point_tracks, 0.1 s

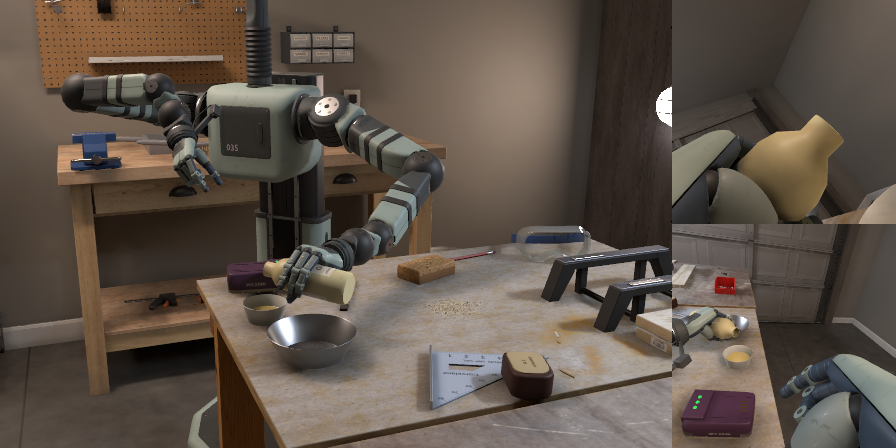R -257 -82 1490, 63 78 4, -25 25 -94, 37, tips 12 5 104, 12 73 105, 5 37 62, -8 34 55. L -80 109 1209, -50 74 -46, 20 62 76, 21, tips 14 -13 103, 18 -54 107, 3 -39 105, -10 -42 101. Camera 495, 0 -97 -26
0: (173.1, 137.4, 1.486)
1: (215.9, 180.3, 1.517)
2: (204.4, 185.7, 1.464)
3: (0.012, 0.005, 0.104)
4: (0.012, 0.073, 0.105)
5: (0.005, 0.037, 0.062)
6: (-0.008, 0.034, 0.055)
10: (323.1, 234.9, 1.264)
11: (290.0, 294.9, 1.224)
12: (283.8, 281.5, 1.193)
13: (0.014, -0.013, 0.103)
14: (0.018, -0.054, 0.107)
15: (0.003, -0.039, 0.105)
16: (-0.010, -0.042, 0.101)

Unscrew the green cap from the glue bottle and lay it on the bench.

0: (172.1, 136.9, 1.487)
1: (214.8, 179.8, 1.518)
2: (203.0, 185.2, 1.464)
3: (0.013, 0.005, 0.104)
4: (0.013, 0.074, 0.105)
10: (323.8, 235.2, 1.264)
11: (289.7, 292.8, 1.219)
12: (285.6, 284.3, 1.199)
13: (0.018, -0.059, 0.083)
14: (0.014, -0.013, 0.087)
15: (0.005, -0.023, 0.095)
16: (-0.010, -0.040, 0.099)
